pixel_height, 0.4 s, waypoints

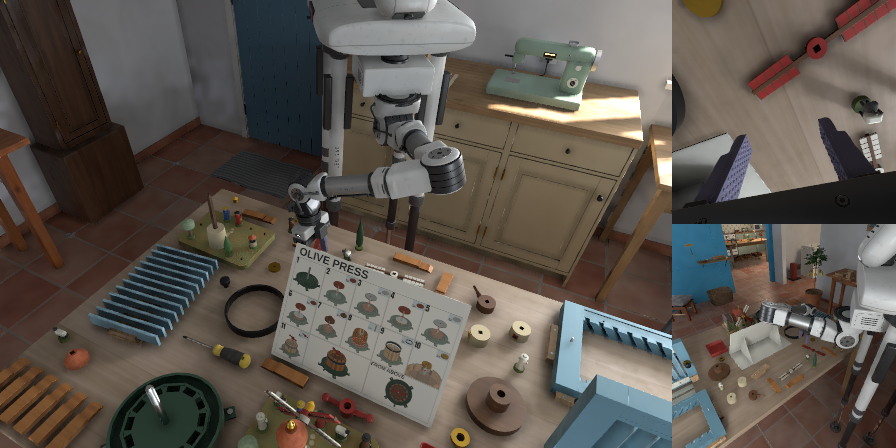R -39 879 906, 15 98 -10, 57 0 82, 66. Base. Camera 972, 1 64 77, 100 -2 0

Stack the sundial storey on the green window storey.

R363272092492493487500 B500500500
